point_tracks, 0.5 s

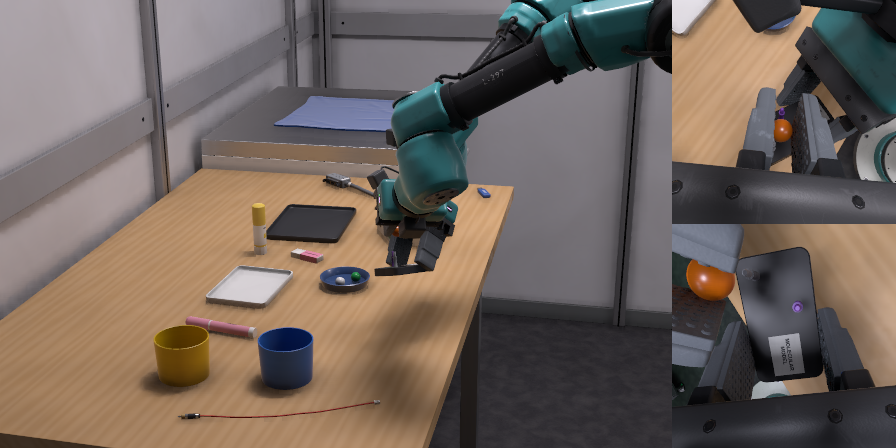R 117 56 1626, -28 90 -34, -69 6 72, 49. L 92 -2 1583, -20 36 91, 98 3 21, 16. Camera 723, -2 -94 -34
0: (429.1, 190.5, 1.666)
1: (426.9, 258.6, 1.601)
2: (393.8, 260.0, 1.651)
10: (417.8, 190.2, 1.474)
11: (407.5, 221.8, 1.587)
12: (384.4, 221.1, 1.580)

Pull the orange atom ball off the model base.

0: (420.0, 210.6, 1.669)
1: (412.2, 285.3, 1.631)
2: (384.1, 279.3, 1.673)
10: (416.6, 182.9, 1.466)
11: (400.2, 215.2, 1.577)
12: (387.4, 215.1, 1.572)
